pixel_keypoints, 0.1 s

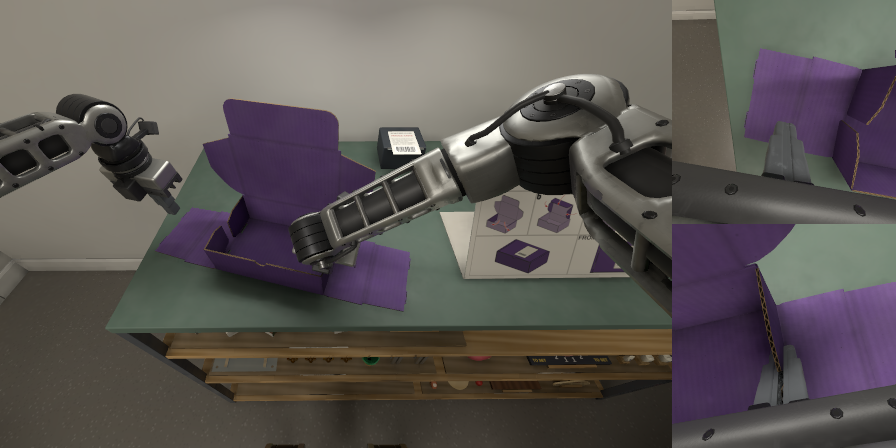R -3 62 588, 13 20 97, 97 19 -17, 2. L -340 -34 569, 4 55 83, 97 19 -17, 0. Base. Head 0 49. Camera 505, 0 -66 -75

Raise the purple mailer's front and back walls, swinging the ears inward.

R488533503494541502501543503 L285423539324488523317486523 B500500500 E501500
